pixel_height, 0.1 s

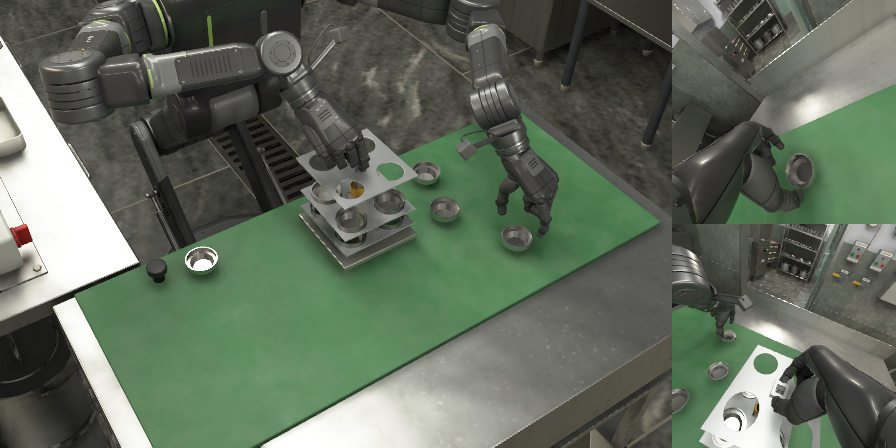R 38 878 1003, 29 94 18, 55 0 -84, 10, tips 15 30 125, 16 65 125, 6 45 63, -10 42 56, -22 42 51. L 338 1004 986, 0 100 1, -73 0 68, 44, tips 15 -6 124, 15 -87 125, 6 -44 74, -10 -41 66, -22 -39 59. Base. Camera 1079, 1 72 70, 100 -1 0

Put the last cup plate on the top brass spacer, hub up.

R357157188500501500490t502512497i502488497m500500501r500499500l500500501 L521219076500500500499t500499500i500500500m500500500r500500499l500500500 B500500500
